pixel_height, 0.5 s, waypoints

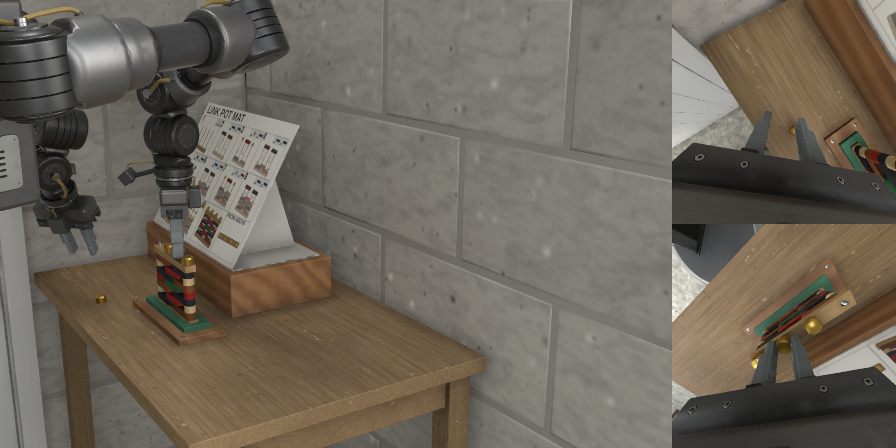R -288 443 1456, 0 100 0, -14 0 99, 20. L -504 481 1594, 11 88 46, 98 -1 -22, 34. Camera 589, 0 26 96, 100 1 0

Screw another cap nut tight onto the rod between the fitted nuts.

R177248145500630500489 L081246108
